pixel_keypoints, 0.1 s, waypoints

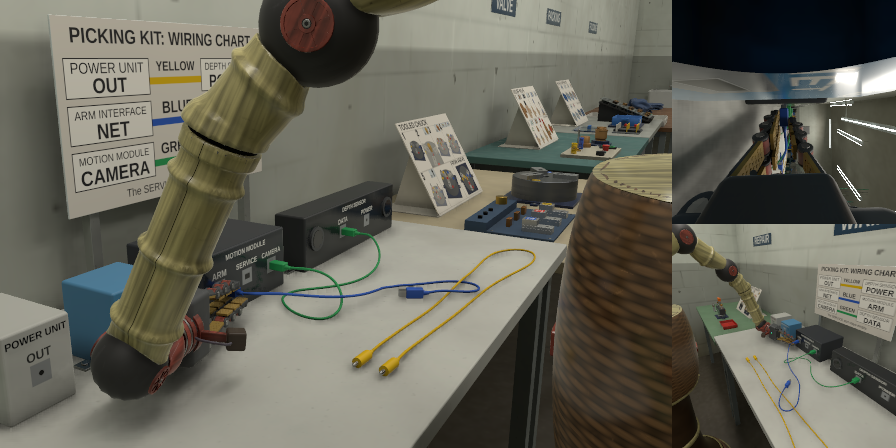R -162 109 975, 24 -16 96, 3 -98 -17, 13. Base. Camera 405, 1 -97 -25

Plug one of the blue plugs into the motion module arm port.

R352637506387612505387593507 B500500500
